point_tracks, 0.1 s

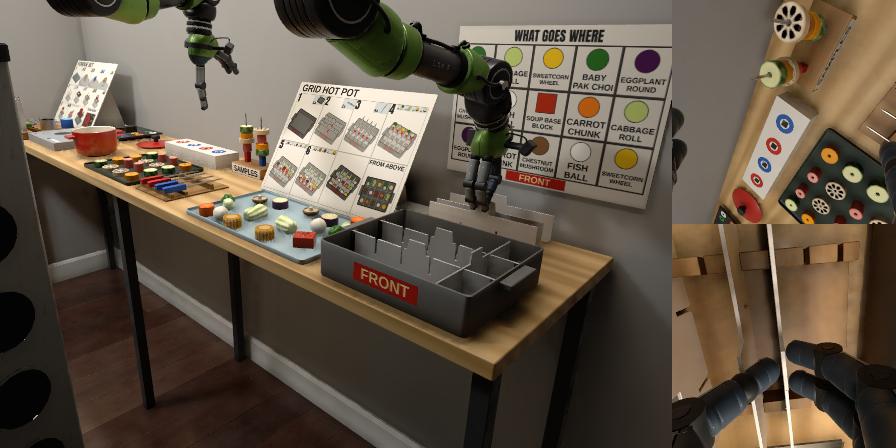R 279 -43 953, -5 95 29, -66 19 -72, 5, tips 0 -12 145, 12 10 147, -12 10 147. L -309 -362 1310, 15 61 78, -36 76 -53, 126, tips 0 75 145, 12 -74 147, -12 -74 147. Base. Camera 369, 1 -94 -35
0: (490.4, 137.5, 0.918)
1: (484.1, 199.7, 0.962)
2: (478.3, 201.6, 0.944)
3: (0.000, -0.012, 0.145)
4: (0.012, 0.010, 0.147)
5: (-0.012, 0.010, 0.147)
10: (200.7, 44.3, 1.217)
11: (203.1, 102.8, 1.271)
12: (230.4, 68.4, 1.349)
13: (0.000, 0.075, 0.145)
14: (0.012, -0.074, 0.147)
15: (-0.012, -0.074, 0.147)
base: (0.000, 0.000, 0.000)

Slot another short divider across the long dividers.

0: (490.2, 139.8, 0.919)
1: (483.4, 202.0, 0.962)
2: (478.7, 203.7, 0.947)
3: (0.000, -0.008, 0.146)
4: (0.012, 0.005, 0.147)
5: (-0.012, 0.005, 0.147)
10: (200.6, 44.4, 1.217)
11: (203.1, 102.9, 1.271)
12: (230.4, 68.4, 1.349)
